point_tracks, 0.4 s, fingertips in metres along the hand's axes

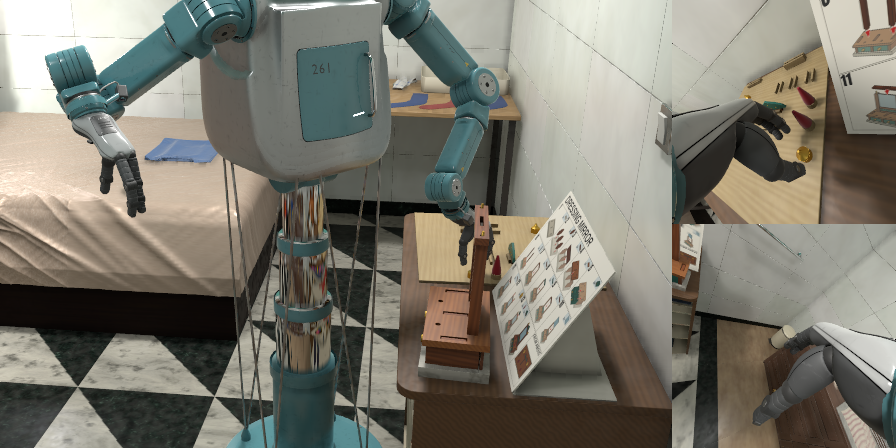R -355 -45 1263, -1 92 38, 65 30 -70, 96, tips 15 -12 123, 21 106 124, 4 106 125. L 336 80 1868, -1 93 37, -81 21 -55, 51, tips 16 -14 125, 24 -80 126, 6 -80 125. Base. Camera 832, 1 -93 -38
0: (112.6, 125.0, 1.217)
1: (104.1, 186.5, 1.303)
2: (136.5, 205.7, 1.222)
3 thumb: (0.015, -0.012, 0.123)
4 index: (0.021, 0.106, 0.124)
5 middle: (0.004, 0.106, 0.125)
10: (476.9, 209.7, 1.823)
11: (462.3, 259.1, 1.848)
12: (483.1, 252.3, 1.888)
13 thumb: (0.016, -0.014, 0.125)
14 index: (0.024, -0.080, 0.126)
15 middle: (0.006, -0.080, 0.125)
base: (0.000, 0.000, 0.000)

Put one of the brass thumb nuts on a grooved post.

0: (112.8, 125.1, 1.217)
1: (104.3, 186.7, 1.303)
2: (136.7, 205.8, 1.223)
10: (476.7, 216.5, 1.828)
11: (465.1, 264.7, 1.859)
12: (480.0, 259.7, 1.887)
13 thumb: (0.015, -0.027, 0.125)
14 index: (0.024, -0.069, 0.126)
15 middle: (0.007, -0.069, 0.125)
